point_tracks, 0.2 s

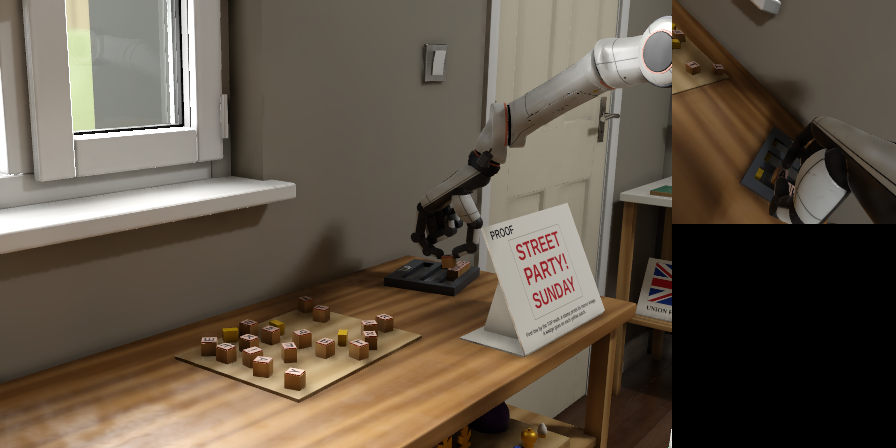R 228 70 1605, 10 99 13, -88 3 47, 7, tips 24 46 155, 26 85 157, 9 64 89, -14 61 79, -31 60 72. Base. Camera 1218, 1 -98 -21
0: (442.9, 198.9, 1.590)
1: (454.1, 257.6, 1.599)
2: (441.5, 257.7, 1.611)
3: (0.024, 0.046, 0.155)
4: (0.026, 0.085, 0.157)
5: (0.009, 0.064, 0.089)
6: (-0.014, 0.061, 0.079)
7: (-0.031, 0.060, 0.072)
base: (0.000, 0.000, 0.000)

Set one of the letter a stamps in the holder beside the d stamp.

0: (444.5, 201.8, 1.596)
1: (454.6, 260.2, 1.607)
2: (445.3, 260.4, 1.616)
3: (0.026, 0.059, 0.149)
4: (0.028, 0.072, 0.151)
5: (0.009, 0.063, 0.089)
6: (-0.014, 0.061, 0.080)
7: (-0.031, 0.059, 0.073)
